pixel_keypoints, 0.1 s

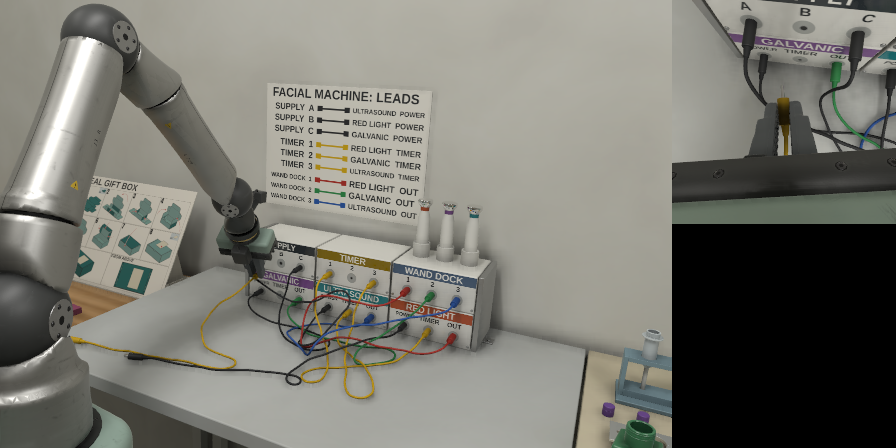R -172 102 1205, 10 68 73, 97 10 -23, 10. Base. Camera 509, 4 -97 -25

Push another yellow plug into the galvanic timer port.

R411535522423586518431589518 B500500500
